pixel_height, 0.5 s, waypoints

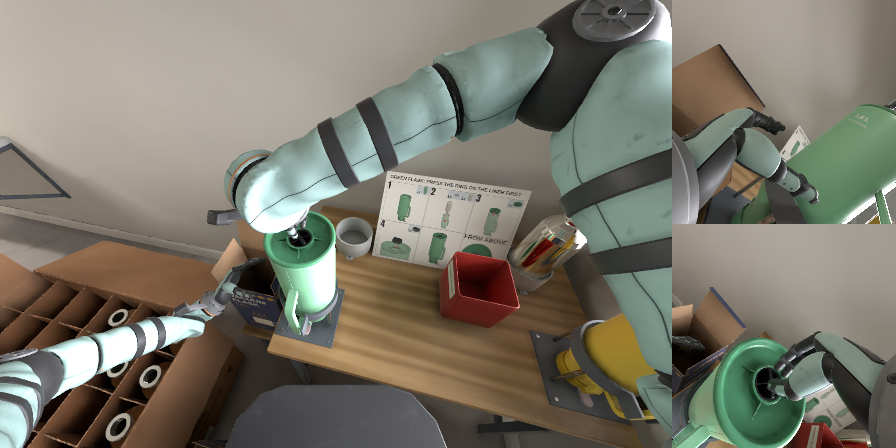R -75 354 300, 0 100 -1, 12 1 99, 13, tips 13 26 104, 18 52 105, 3 52 105. L -203 552 307, 95 -31 -5, -3 5 -100, 81, tips 13 11 103, 17 -85 105, 3 -90 105. Base. Head 0 45. Camera 736, 0 75 66, 100 0 0

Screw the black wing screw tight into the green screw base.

R295228380500381500499t500500500i501500500m500500500 L254276183t500500500i500496499m500500500 B500500500
